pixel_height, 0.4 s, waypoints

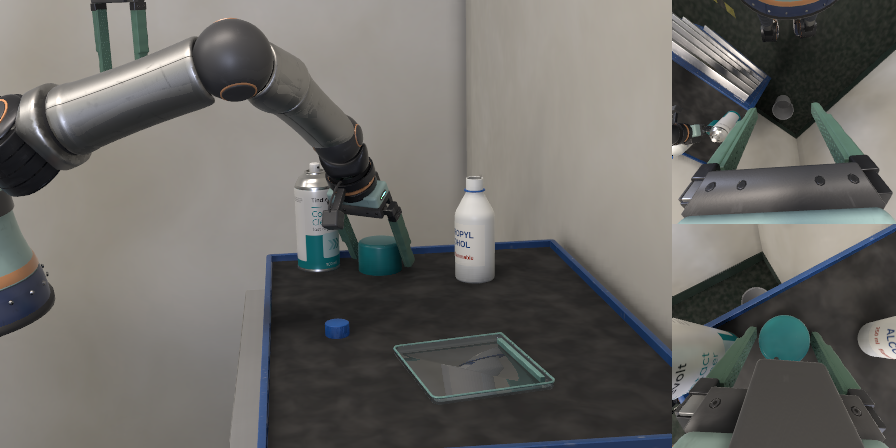R 52 406 1394, 26 85 45, 86 2 -52, 80. L -326 121 1468, 0 100 0, -75 0 67, 80. Camera 429, -1 25 97, 100 4 0

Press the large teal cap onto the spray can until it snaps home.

R380253024500500500493 L123068307
